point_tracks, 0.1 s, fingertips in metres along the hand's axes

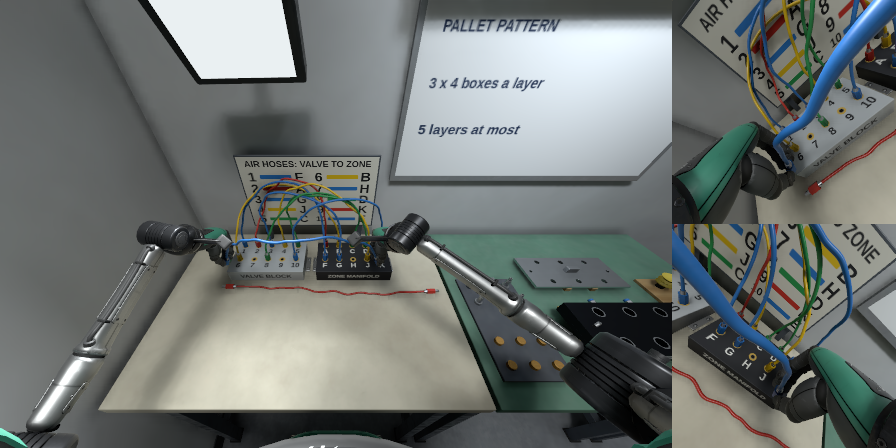R 120 97 638, 1 75 66, -7 -66 75, 7, tips 14 33 124, 25 55 126, 6 56 125, -10 43 56, -22 42 51. L -316 98 637, -5 74 67, -7 67 -74, 8, tips 15 -34 124, 24 -57 125, 6 -55 125, -10 -43 56, -22 -42 51. Base. Head 0 40. Camera 616, 0 -76 -65
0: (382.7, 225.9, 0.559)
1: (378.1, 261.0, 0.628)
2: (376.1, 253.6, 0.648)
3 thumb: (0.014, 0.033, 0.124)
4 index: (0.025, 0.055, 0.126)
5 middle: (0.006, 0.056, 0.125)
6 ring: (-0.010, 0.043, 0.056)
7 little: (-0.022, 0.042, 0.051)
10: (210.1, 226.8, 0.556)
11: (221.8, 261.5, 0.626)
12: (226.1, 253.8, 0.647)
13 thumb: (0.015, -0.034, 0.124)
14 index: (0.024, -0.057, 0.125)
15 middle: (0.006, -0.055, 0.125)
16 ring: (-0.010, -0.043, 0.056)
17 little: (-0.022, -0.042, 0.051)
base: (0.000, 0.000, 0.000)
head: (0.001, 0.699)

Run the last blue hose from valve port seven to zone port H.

0: (379.2, 226.0, 0.568)
1: (368.4, 259.8, 0.637)
2: (367.1, 254.5, 0.652)
3 thumb: (0.018, 0.046, 0.121)
4 index: (0.021, 0.045, 0.122)
5 middle: (0.006, 0.053, 0.124)
6 ring: (-0.011, 0.042, 0.056)
10: (211.2, 226.8, 0.565)
11: (229.9, 260.2, 0.636)
12: (232.8, 254.8, 0.651)
13 thumb: (0.016, -0.040, 0.122)
14 index: (0.022, -0.053, 0.123)
15 middle: (0.006, -0.054, 0.124)
